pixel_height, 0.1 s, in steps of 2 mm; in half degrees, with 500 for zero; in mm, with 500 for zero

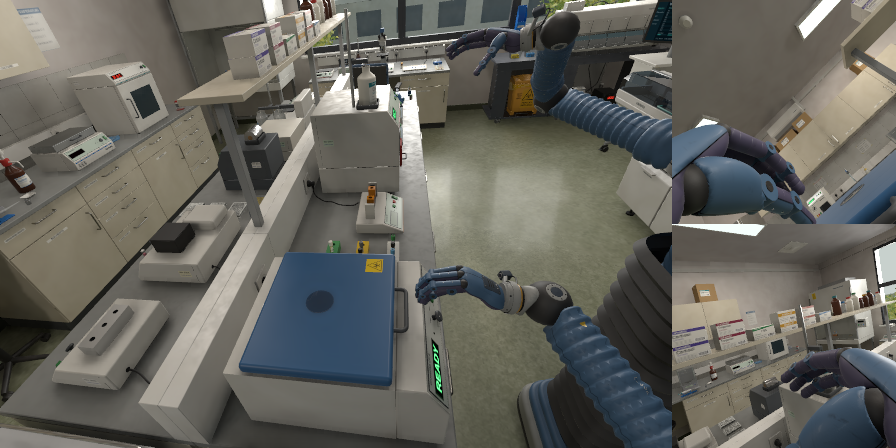R 343 222 1027, -88 45 -14, -29 -29 91, 116, tips 15 -27 139, 23 111 142, 6 111 142, -11 111 137. L 128 569 476, -87 47 14, 46 88 -7, 15, tips 15 -26 145, 23 -57 142, 6 -57 142, -10 -58 138. Camera 1769, -7 59 80, 99 12 0

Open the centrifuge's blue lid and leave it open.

R463060773500500500500 L423296597500500503501t500501500i500500500m500499500
